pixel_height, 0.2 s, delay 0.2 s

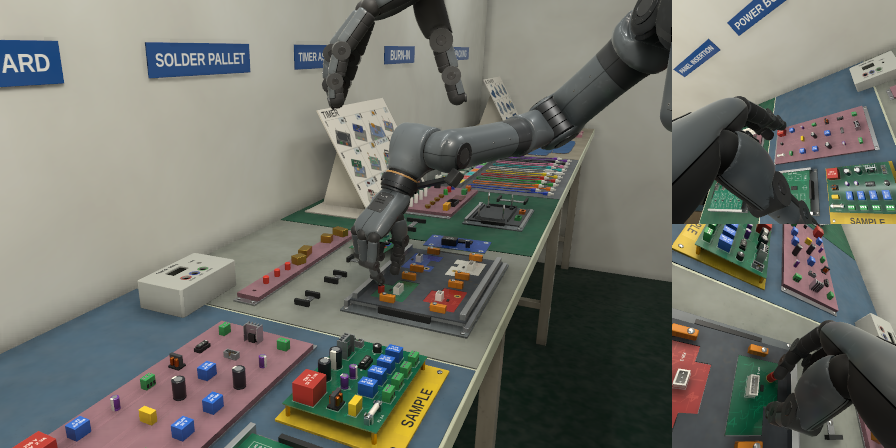R 81 357 877, 9 99 7, -78 11 -62, 14, tips 16 24 124, 25 66 124, 6 43 74, -13 40 66. L 60 38 567, 0 100 0, 100 0 -3, 96, tips 17 13 122, 29 -106 123, 6 -107 125, -18 -107 121. Base. Camera 401, 0 30 96, 100 1 0

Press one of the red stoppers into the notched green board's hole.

R383258067500502500503t500499500i501506502m500500499r500500500 L395091363 B500500500
